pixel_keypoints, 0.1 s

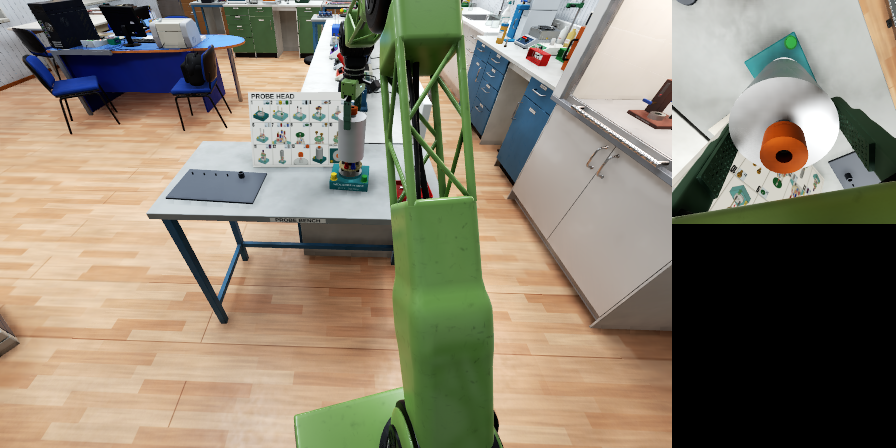R 56 -361 991, 0 73 69, -36 64 -68, 96. Base. Camera 679, 0 -73 -69

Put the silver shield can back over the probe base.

R517291503520336499510355507 B500500500
